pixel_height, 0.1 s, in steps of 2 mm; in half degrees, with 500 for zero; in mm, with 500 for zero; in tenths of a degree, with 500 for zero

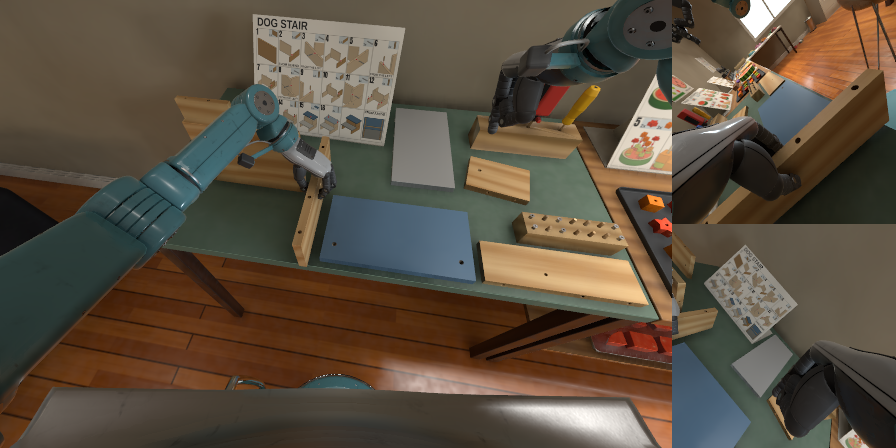R 246 265 358, 0 100 0, 2 0 100, 0, tips 21 44 80, 18 48 125, 6 44 75. L -47 490 418, 1 100 0, -98 1 18, 12, tips 15 -30 124, 21 -58 125, 5 -57 125. Base. Camera 1367, 0 83 56, 100 0 0

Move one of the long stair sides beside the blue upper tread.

R495126551t500500500i499500500m500500500 L315191439500500500488t501482494i500509497m500508496
